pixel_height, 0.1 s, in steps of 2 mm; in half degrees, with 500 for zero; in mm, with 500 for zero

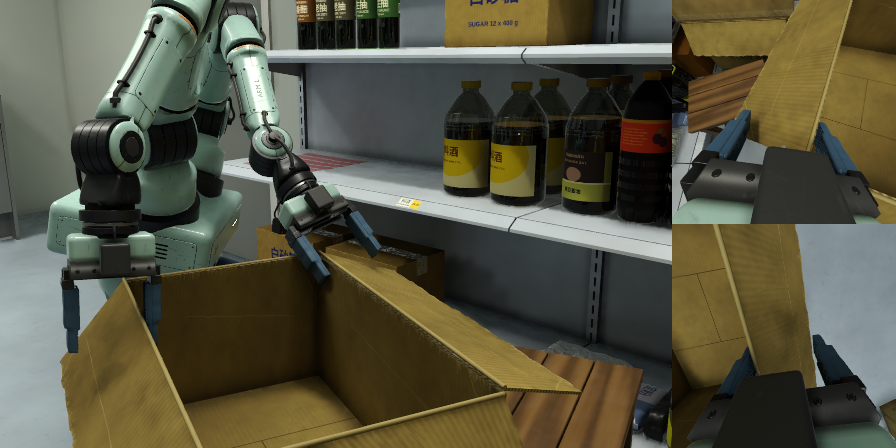R -272 330 776, -2 98 -19, -91 -10 -40, 79. L 10 322 1033, 54 69 -48, -79 21 -58, 91. Camera 949, -1 25 97, 100 2 0

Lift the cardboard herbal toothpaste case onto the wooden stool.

R106332312496502503497 L359254315501497496497
